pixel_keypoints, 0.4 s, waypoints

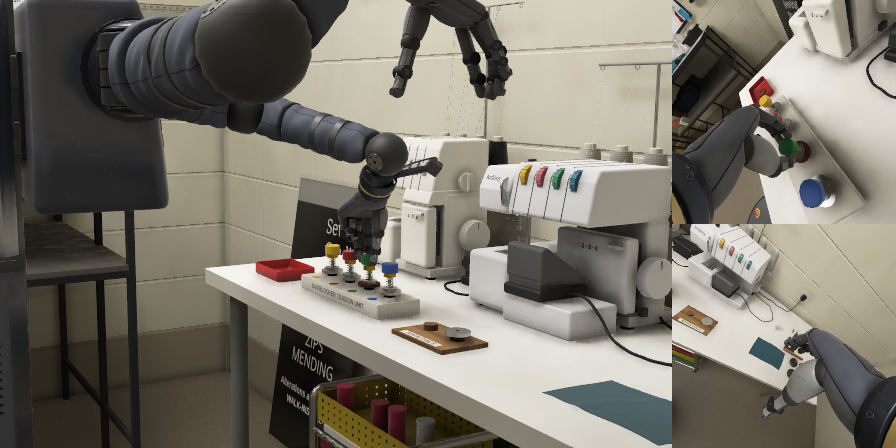R 124 -158 1025, -1 99 15, 91 -6 42, 96, tips 15 -12 123, 21 106 124, 4 106 125, -13 107 122, -28 104 102. L 62 59 1634, 0 99 15, 37 14 -92, 22, tips 14 -28 124, 23 -65 125, 6 -64 125, -10 -43 57, -22 -41 52. Base. Camera 1134, 1 -99 -15

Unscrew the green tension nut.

R607141500 L533449500536549498529542502t500502500i500497500m500497500r500500501l501501500 B500500500
